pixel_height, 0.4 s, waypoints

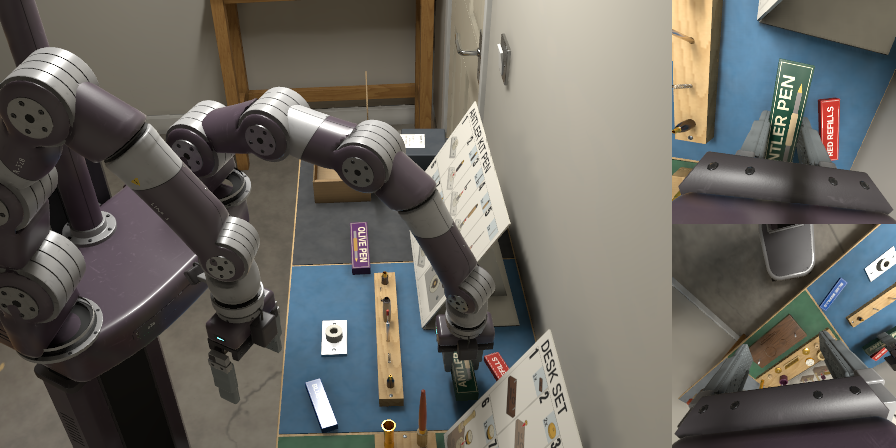R -168 854 727, 0 100 0, 51 0 86, 94. L 167 1106 938, 0 99 17, 100 -1 2, 39. Base. Camera 1153, -4 63 77, 100 6 0

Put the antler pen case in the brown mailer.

R250366299 L446325121500500501496
